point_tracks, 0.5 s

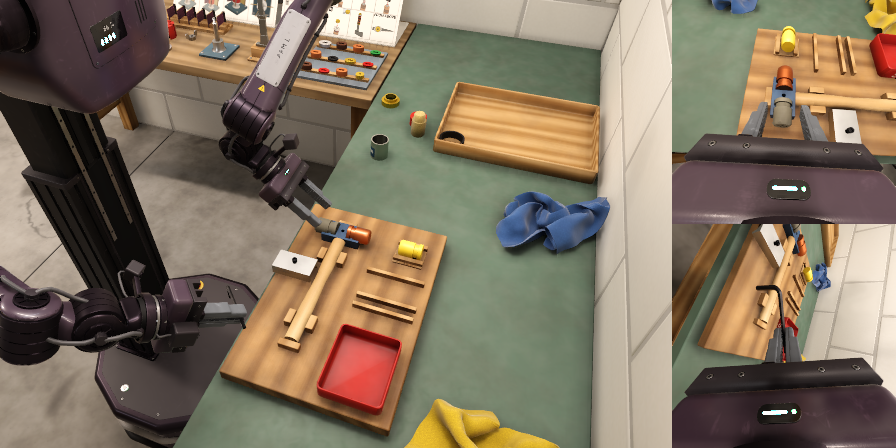R -158 142 819, 79 7 61, 44 -76 -48, 4. L -33 -25 1057, 72 64 27, -35 67 -65, 46. Base. Camera 825, -1 -70 -71
0: (159.7, 316.1, 0.746)
1: (232.7, 318.1, 0.825)
2: (237.9, 307.8, 0.813)
10: (274.4, 171.8, 1.025)
11: (312.6, 221.7, 1.036)
12: (324.7, 200.3, 1.079)
base: (0.000, 0.000, 0.000)

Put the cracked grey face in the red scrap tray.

0: (159.7, 316.1, 0.746)
1: (233.0, 317.4, 0.824)
2: (237.5, 308.6, 0.814)
10: (275.2, 179.6, 1.039)
11: (313.3, 228.0, 1.052)
12: (324.4, 207.8, 1.092)
